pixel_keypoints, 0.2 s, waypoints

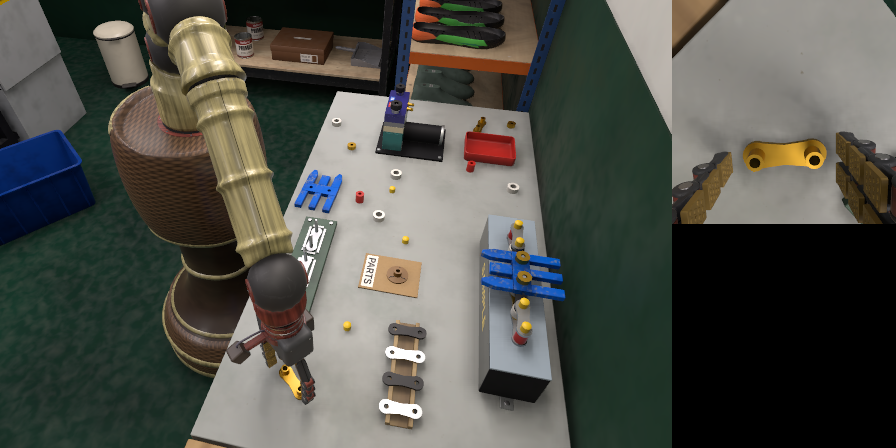R -80 273 835, 0 70 71, -61 -56 55, 86. Base. Camera 1623, 0 -70 -72

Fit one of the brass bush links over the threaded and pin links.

R450675508472759507439694507 B500500500
